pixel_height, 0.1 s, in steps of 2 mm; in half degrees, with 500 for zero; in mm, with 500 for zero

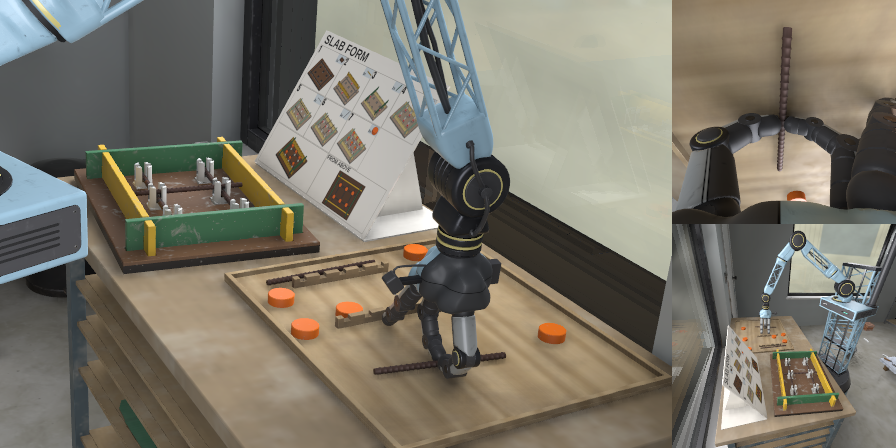R 192 745 1308, -2 100 4, -33 -5 94, 3, tips 0 -16 157, 30 118 163, 0 10 160, -30 118 162. Camera 1556, 2 39 92, 100 -6 0

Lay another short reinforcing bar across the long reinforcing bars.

R441357409500500500497t500503499i500503497m500495498r500500500
